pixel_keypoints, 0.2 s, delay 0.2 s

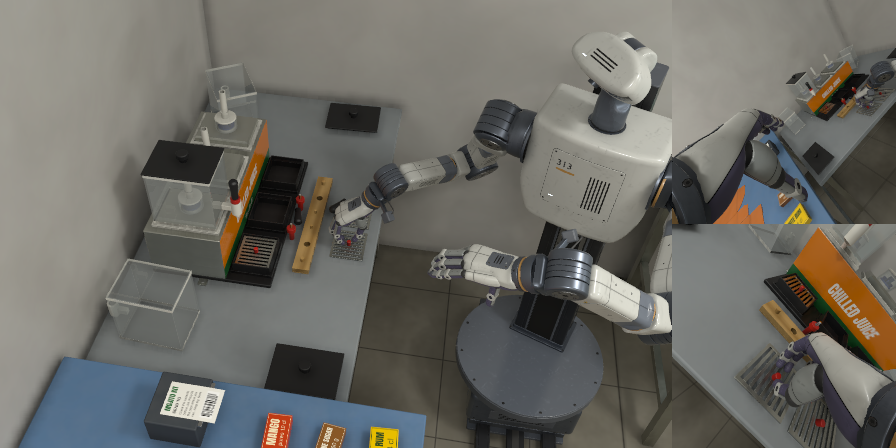R 36 39 2019, -1 68 74, -100 5 -6, 19, tips 15 32 123, 23 66 125, 6 66 124, -10 40 65, -21 39 59. L 238 107 1368, -31 50 81, 80 60 -7, 96, tips 15 12 123, 21 -106 124, 4 -106 125, -13 -107 122, -28 -104 102. Base. Camera 1527, 1 -68 -73

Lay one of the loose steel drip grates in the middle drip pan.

R513479503520522503503524503t499492502i500501500m500501501r500500501l500500501 L659539500 B500500500
